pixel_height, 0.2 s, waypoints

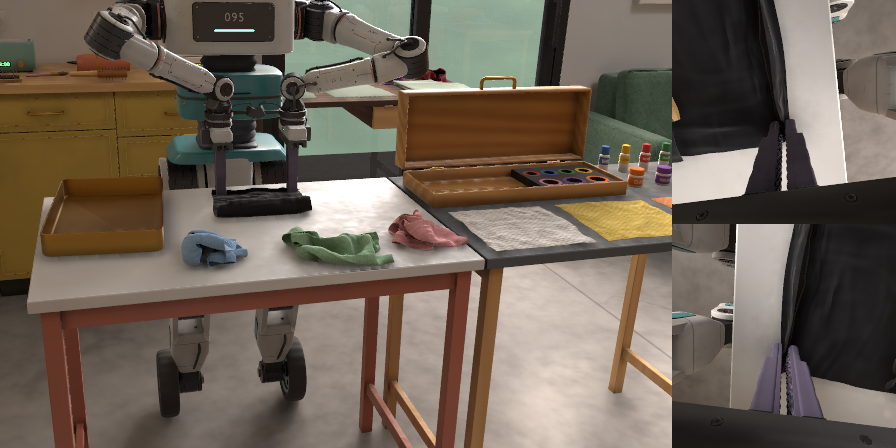R -273 605 1864, 0 100 0, 26 0 -97, 7. L -96 605 1911, 0 100 0, -26 0 97, 6. Base. Camera 618, 1 35 94, 100 -3 0

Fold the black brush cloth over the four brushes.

R220190011500500500497 L291186011500500500497 B500500500
